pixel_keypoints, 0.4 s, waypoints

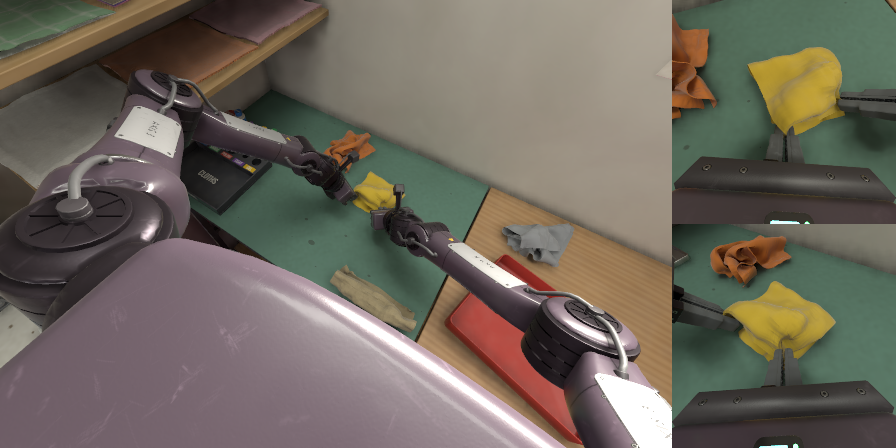R 147 -42 843, -8 -26 96, 99 -10 6, 3. L 54 -93 870, 47 22 86, 46 77 -45, 3. Base. Head 35 59. Camera 744, 0 -50 -86

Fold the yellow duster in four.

R557496503540481502550480503 L497439504517463500513452505 B500500500
